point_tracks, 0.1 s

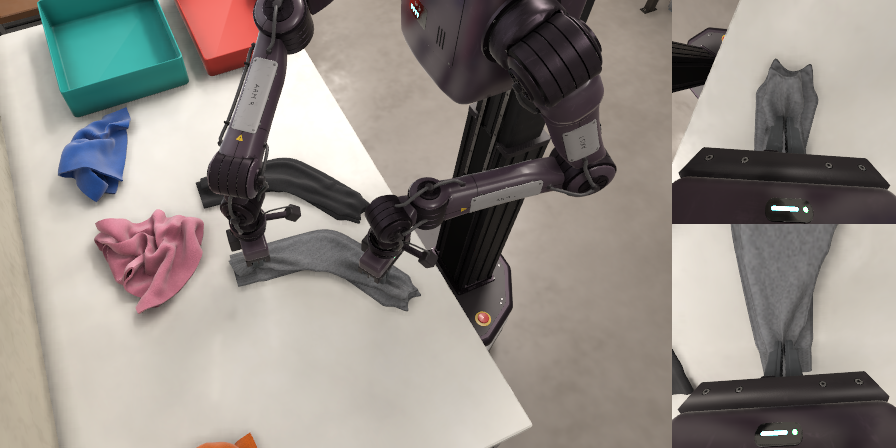R -164 73 1240, 1 54 84, 30 80 -52, 4. L 94 104 1214, 2 55 84, -60 68 -43, 4. Base. Camera 1919, -2 -54 -84
0: (248.4, 226.9, 1.139)
1: (254.8, 253.3, 1.246)
2: (257.4, 262.8, 1.234)
10: (384.6, 243.4, 1.113)
11: (378.2, 278.3, 1.209)
12: (384.7, 270.0, 1.219)
base: (0.000, 0.000, 0.000)

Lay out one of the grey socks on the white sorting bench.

0: (249.1, 227.8, 1.141)
1: (255.4, 254.1, 1.248)
2: (258.1, 263.6, 1.236)
10: (384.8, 244.9, 1.116)
11: (378.3, 279.6, 1.211)
12: (384.9, 271.2, 1.221)
